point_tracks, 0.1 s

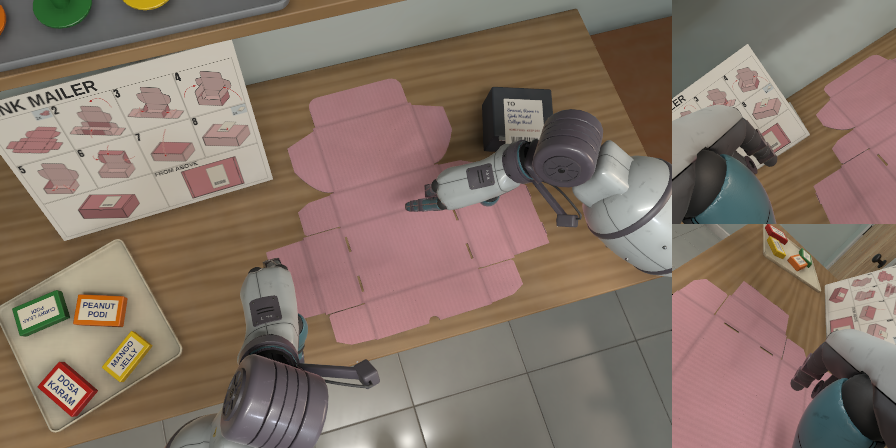R 206 -42 952, -3 12 99, -99 13 -4, 85, tips 21 -14 152, 22 129 153, 9 54 93. L -77 126 757, -2 28 96, 29 92 -27, 86, tips 22 14 152, 22 -130 153, 8 -54 93. Camera 1007, 2 -28 -96
0: (468.0, 187.0, 0.833)
1: (478.1, 195.6, 0.954)
2: (420.7, 203.4, 0.949)
3: (0.021, -0.014, 0.152)
4: (0.022, 0.129, 0.153)
5: (0.009, 0.054, 0.093)
10: (273.1, 299.1, 0.642)
11: (291.1, 347.5, 0.743)
12: (271.4, 276.3, 0.771)
13: (0.022, 0.014, 0.152)
14: (0.022, -0.130, 0.153)
15: (0.008, -0.054, 0.093)

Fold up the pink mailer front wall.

0: (470.2, 188.1, 0.831)
1: (481.6, 200.0, 0.951)
2: (424.5, 211.8, 0.946)
10: (273.3, 299.1, 0.642)
11: (291.3, 347.7, 0.743)
12: (271.6, 276.3, 0.771)
14: (0.022, -0.129, 0.153)
